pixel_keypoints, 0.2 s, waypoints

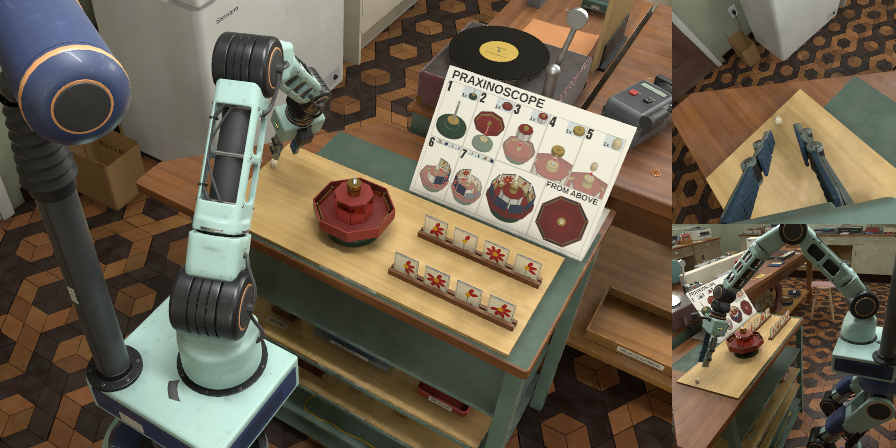R -115 -172 1745, -23 32 92, 89 -31 33, 36. Base. Camera 1996, 0 -71 -70

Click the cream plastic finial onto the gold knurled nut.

R450362521429394521451384521 B500500500
